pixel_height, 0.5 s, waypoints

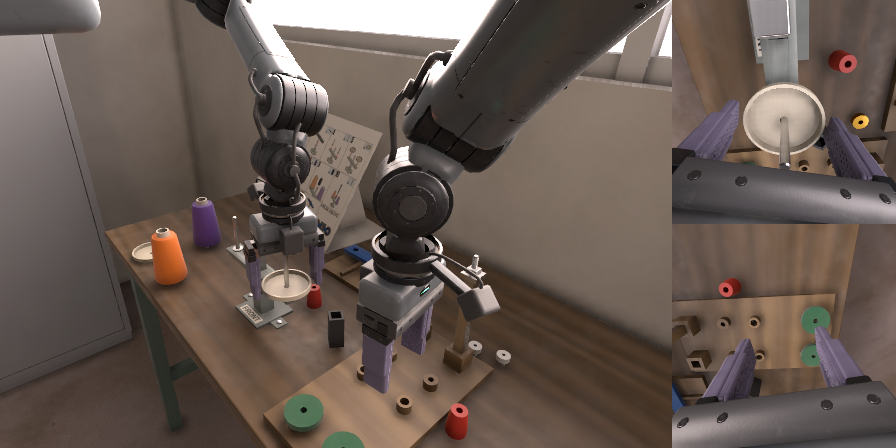R 71 366 373, 0 100 0, -65 0 -76, 66. L -79 415 594, 0 100 0, 91 0 42, 94. Base. Camera 528, 0 46 89, 100 -1 0

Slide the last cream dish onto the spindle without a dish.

L278240187500500500500 B500500500
